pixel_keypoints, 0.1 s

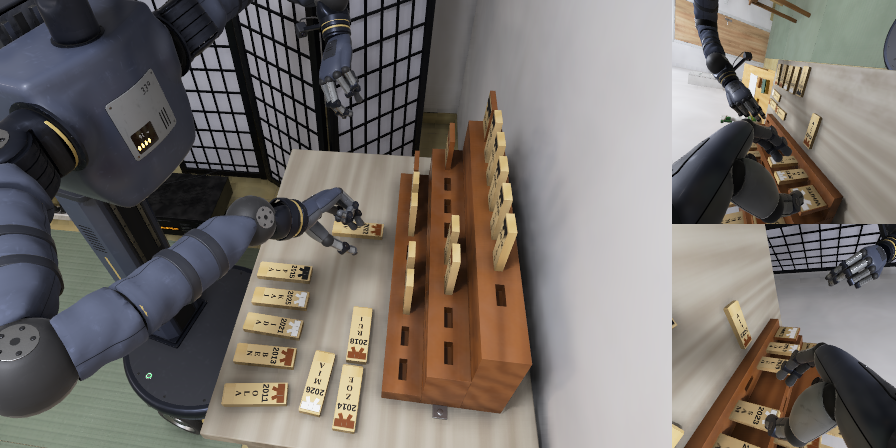R 29 20 823, 75 50 43, 15 -76 63, 44, tips 15 17 124, 24 76 125, 7 76 125, -10 40 66, -21 39 59. L 34 -259 998, 52 72 46, 45 -69 57, 44, tips 15 -17 124, 24 -76 125, 7 -76 125, -9 -40 66, -21 -39 59. Base. Camera 1585, -5 -65 -76

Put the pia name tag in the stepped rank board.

R452461505494538523498500518t500500500i500500500m500500500l500500500 L485247500t500500500i500500500m500500500r500500499l500500500 B500500500
